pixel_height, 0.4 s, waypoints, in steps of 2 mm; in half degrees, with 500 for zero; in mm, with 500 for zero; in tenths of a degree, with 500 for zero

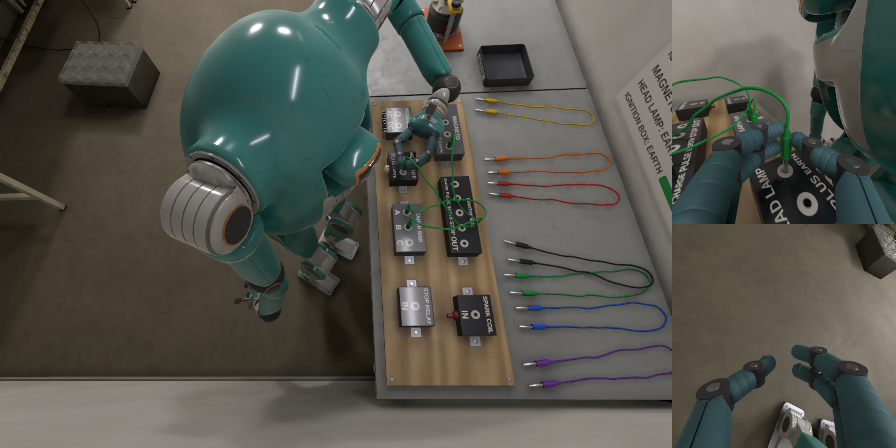R -390 1220 209, -54 74 40, 8 -43 90, 17, tips 0 -18 145, 12 16 146, -12 16 146. L 143 707 438, -49 13 -86, -86 6 50, 5, tips 0 15 144, 12 -6 146, -12 -9 146. Base. Camera 1580, -5 93 36, 100 5 0

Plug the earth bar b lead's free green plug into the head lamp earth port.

R248290180500500500501t500500500i500500501m500500501 L406161437496500505495t500474486i500520489m500521489 B500500500
